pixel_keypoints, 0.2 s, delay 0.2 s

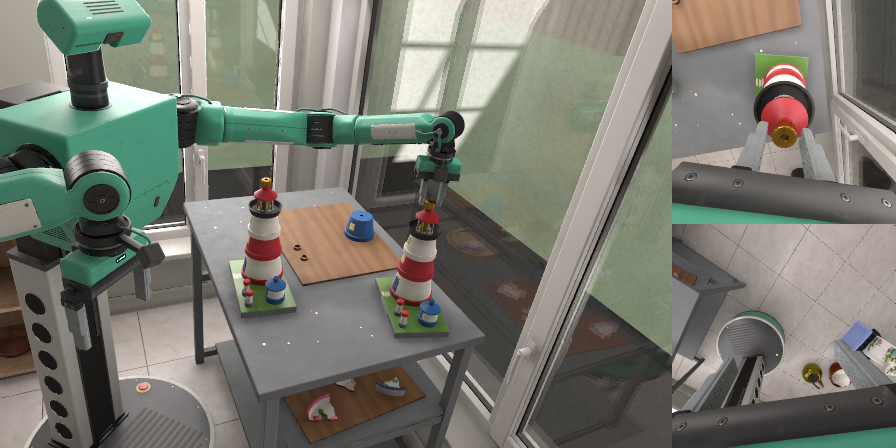R -321 131 749, -11 86 50, -36 43 -83, 110. L 255 -62 1395, -11 86 50, 99 7 9, 37. Base. Camera 945, 11 -86 -50

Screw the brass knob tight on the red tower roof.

R270529500 L602404500598462508588467493 B500500500
